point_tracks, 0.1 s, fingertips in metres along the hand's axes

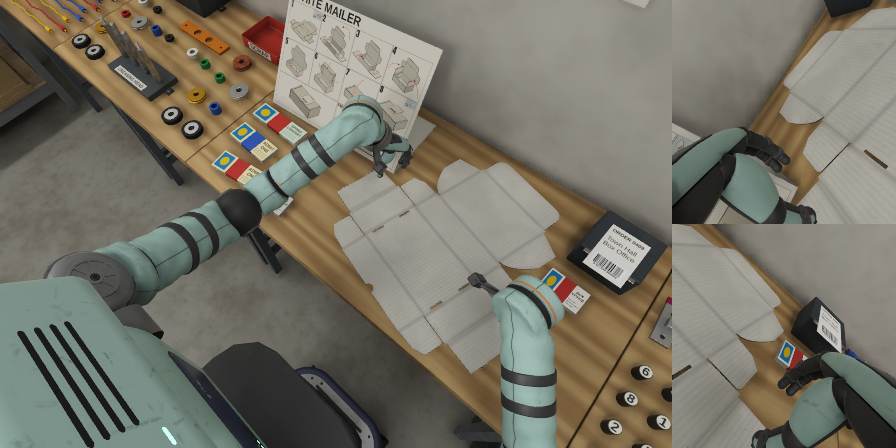R 333 160 736, -4 53 84, 85 -42 31, 50, tips 13 9 105, 18 70 106, 3 72 105. L 127 -127 904, -4 53 85, -86 42 -30, 50, tips 13 -9 105, 18 -70 106, 4 -72 105. Base. Camera 1678, -8 -47 -88
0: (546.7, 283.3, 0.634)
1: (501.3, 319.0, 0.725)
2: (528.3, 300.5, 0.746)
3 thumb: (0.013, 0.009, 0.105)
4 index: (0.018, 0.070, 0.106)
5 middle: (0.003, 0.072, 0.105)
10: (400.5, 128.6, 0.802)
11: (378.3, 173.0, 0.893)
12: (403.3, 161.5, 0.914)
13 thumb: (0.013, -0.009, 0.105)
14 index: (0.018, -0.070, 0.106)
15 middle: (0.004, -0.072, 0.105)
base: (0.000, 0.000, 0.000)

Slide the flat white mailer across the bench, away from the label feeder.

0: (542.5, 287.2, 0.651)
1: (500.7, 320.1, 0.743)
2: (523.0, 304.9, 0.761)
3 thumb: (0.013, 0.018, 0.104)
4 index: (0.018, 0.064, 0.105)
5 middle: (0.003, 0.067, 0.104)
10: (400.1, 135.2, 0.820)
11: (380.7, 177.0, 0.914)
12: (401.1, 167.4, 0.931)
13 thumb: (0.013, -0.018, 0.104)
14 index: (0.018, -0.063, 0.105)
15 middle: (0.004, -0.067, 0.104)
